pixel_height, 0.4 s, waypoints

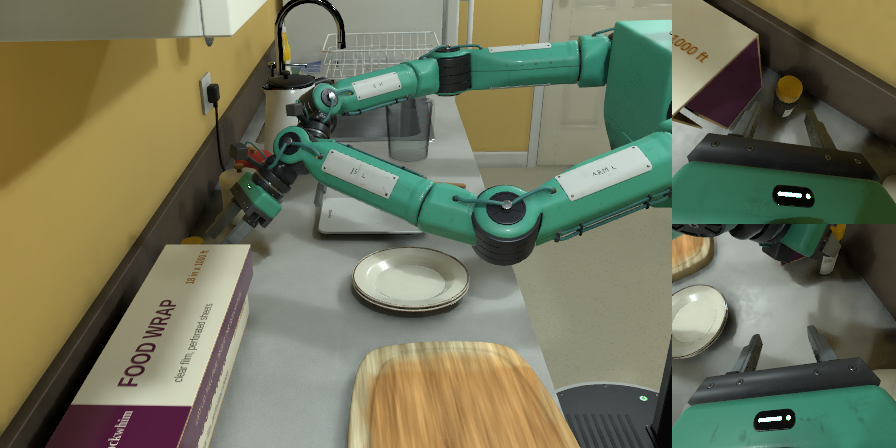R -89 537 1224, -20 68 -71, -96 -1 27, 68. L -222 545 1069, -69 67 -27, -37 -1 93, 64. Camera 642, -1 44 90, 100 3 0

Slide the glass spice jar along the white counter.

R298197105 L192267052499500503500
